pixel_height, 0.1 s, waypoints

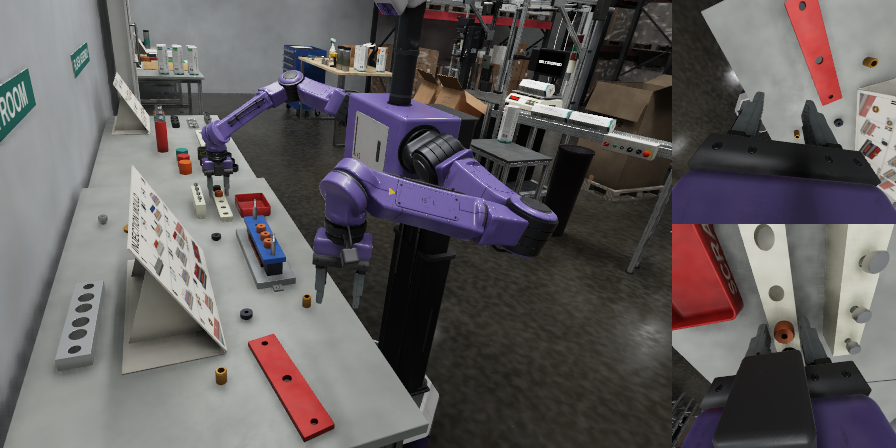R -367 603 1424, 0 100 0, -93 0 -37, 43. L 40 456 641, 0 100 0, -99 0 12, 54. Base. Camera 635, 3 44 90, 100 -8 0

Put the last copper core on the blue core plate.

R218191033499500500460 L337296178500502500500 B499500499
